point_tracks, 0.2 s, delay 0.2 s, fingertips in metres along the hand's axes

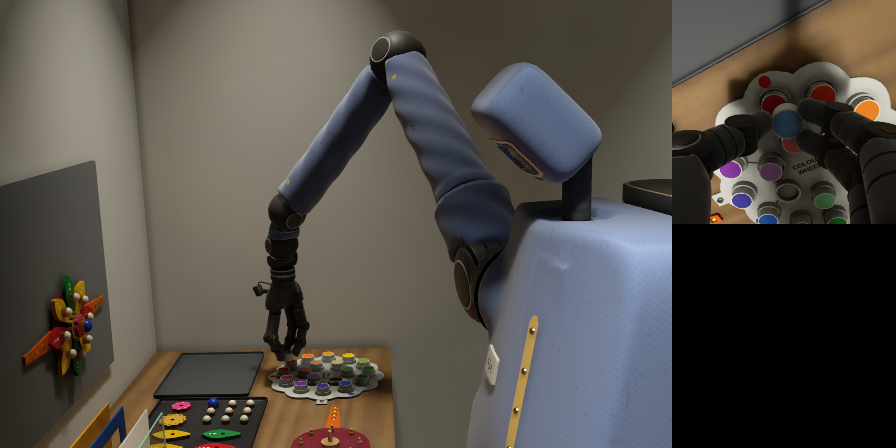R -122 306 1853, 2 98 20, 54 -18 82, 20, tips 0 -21 177, 15 21 178, -15 21 178. Base. Camera 707, -4 -98 -18
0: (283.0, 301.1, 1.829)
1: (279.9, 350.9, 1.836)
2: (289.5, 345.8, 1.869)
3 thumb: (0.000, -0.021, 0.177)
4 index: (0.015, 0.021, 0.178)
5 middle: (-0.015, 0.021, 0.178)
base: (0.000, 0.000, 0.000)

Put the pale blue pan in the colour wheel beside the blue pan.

0: (321.2, 309.7, 1.783)
1: (320.1, 359.8, 1.796)
2: (325.8, 356.4, 1.816)
3 thumb: (0.000, -0.013, 0.174)
4 index: (0.015, 0.015, 0.176)
5 middle: (-0.015, 0.015, 0.176)
